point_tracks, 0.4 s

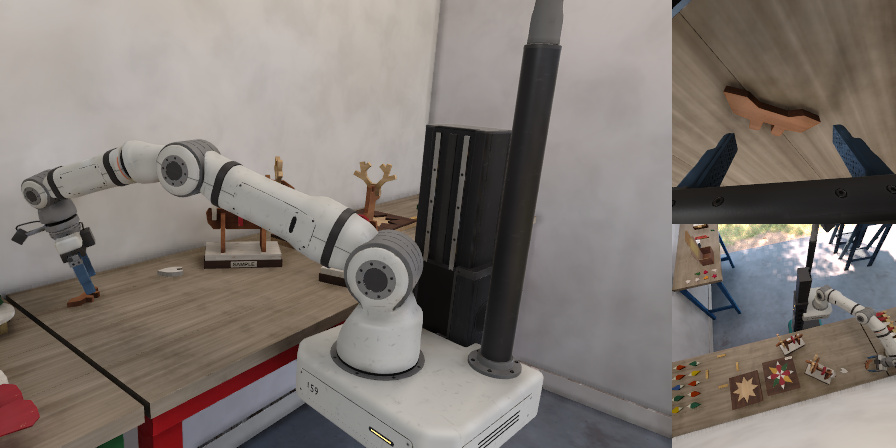R -563 127 1146, 23 90 38, -42 -26 87, 97. Base. Camera 490, 5 -96 -26
0: (65.8, 231.8, 1.100)
1: (88.3, 288.2, 1.095)
2: (88.5, 269.8, 1.196)
base: (0.000, 0.000, 0.000)

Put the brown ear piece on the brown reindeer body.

0: (68.6, 242.5, 1.110)
1: (90.8, 298.5, 1.105)
2: (91.0, 279.3, 1.206)
